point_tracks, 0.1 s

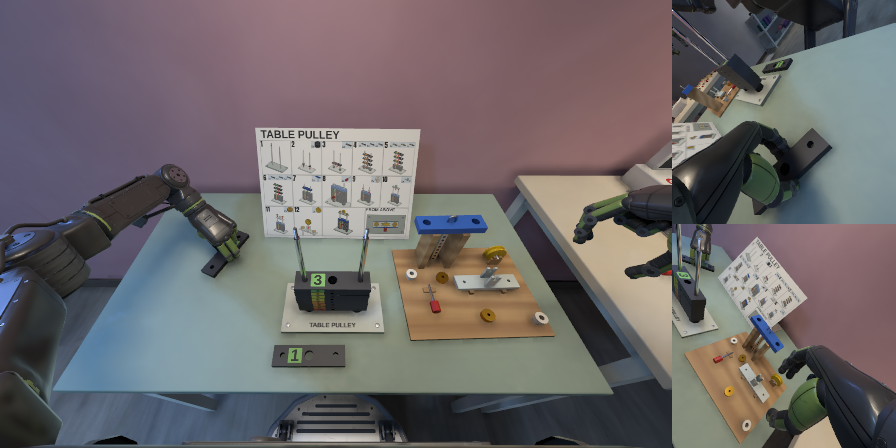R 398 40 364, -1 66 75, -41 -69 60, 52, tips 15 13 124, 24 80 125, 7 81 125, -10 40 66, -21 39 60. L -303 78 689, 3 64 77, -84 -40 37, 34, tips 15 -21 124, 24 -71 125, 6 -68 126, -10 -42 57, -22 -42 51. Base. Head 0 49. Camera 583, 0 -66 -75
0: (700.4, 187.2, 0.274)
1: (637.4, 270.5, 0.342)
2: (584.1, 232.8, 0.386)
3: (0.015, 0.013, 0.124)
4: (0.024, 0.080, 0.125)
5: (0.007, 0.081, 0.125)
6: (-0.010, 0.040, 0.066)
7: (-0.021, 0.039, 0.060)
10: (205.9, 223.4, 0.597)
11: (217.9, 247.1, 0.699)
12: (231.2, 255.8, 0.679)
13: (0.015, -0.021, 0.124)
14: (0.024, -0.071, 0.125)
15: (0.006, -0.068, 0.126)
16: (-0.010, -0.042, 0.057)
17: (-0.022, -0.042, 0.051)
base: (0.000, 0.000, 0.000)
head: (0.001, 0.848)

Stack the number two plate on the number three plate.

0: (699.2, 186.7, 0.274)
1: (636.5, 270.0, 0.343)
2: (583.6, 232.5, 0.386)
3: (0.015, 0.012, 0.124)
6: (-0.010, 0.040, 0.065)
7: (-0.022, 0.039, 0.060)
10: (204.8, 220.8, 0.590)
11: (219.1, 246.5, 0.689)
12: (228.8, 252.8, 0.674)
13: (0.016, -0.051, 0.115)
14: (0.022, -0.059, 0.122)
15: (0.006, -0.051, 0.118)
16: (-0.011, -0.042, 0.057)
17: (-0.021, -0.042, 0.051)
